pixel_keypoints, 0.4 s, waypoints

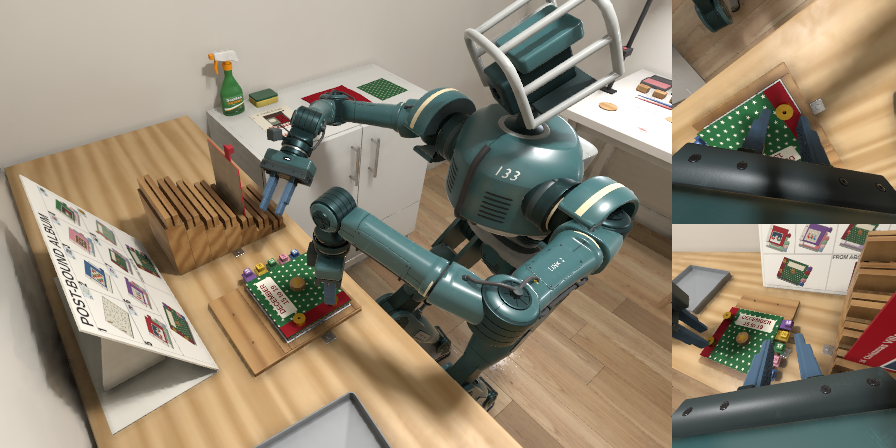R -138 -36 938, -35 92 -17, -91 -30 29, 28. L -9 130 858, -2 74 67, -14 67 -73, 36. Base. Camera 749, 2 -74 -67

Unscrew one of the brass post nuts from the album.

R456400500 L496548522492620527499597512
